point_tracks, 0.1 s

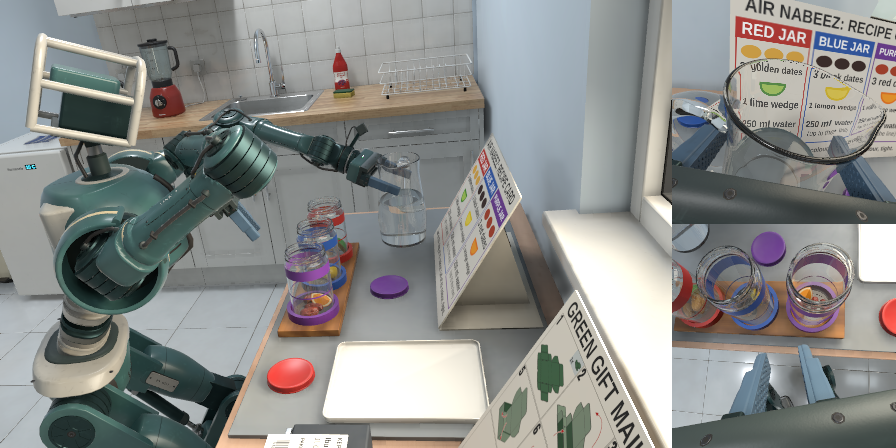R -170 13 1130, 57 73 37, 12 38 -92, 31. L 155 -102 1319, 90 38 -20, -36 42 -83, 102. Base. Camera 637, -12 -91 -39
0: (213.7, 185.0, 1.085)
1: (252.4, 224.6, 1.153)
2: (251.9, 234.1, 1.106)
10: (354.3, 162.4, 1.343)
11: (392.9, 189.8, 1.269)
12: (406.5, 171.6, 1.370)
base: (0.000, 0.000, 0.000)

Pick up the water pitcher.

0: (213.2, 185.2, 1.085)
1: (252.0, 224.7, 1.153)
2: (251.5, 234.3, 1.106)
10: (354.1, 155.0, 1.342)
11: (389.2, 182.9, 1.265)
12: (406.9, 165.7, 1.351)
